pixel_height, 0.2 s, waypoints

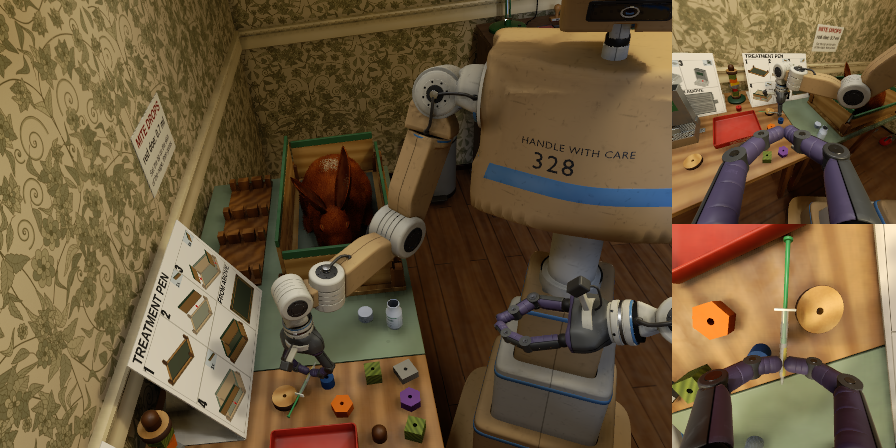R -171 948 713, -1 100 0, -93 -1 37, 1, tips 0 -10 130, 0 8 131. L 180 646 554, -84 36 41, 38 -15 91, 0, tips 0 7 146, 0 -6 146. Base. Camera 984, -7 61 79, 99 12 0

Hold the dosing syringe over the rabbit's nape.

R312360038500485499499t500505497i500492496 L504321339500500500500t500497499i500503499
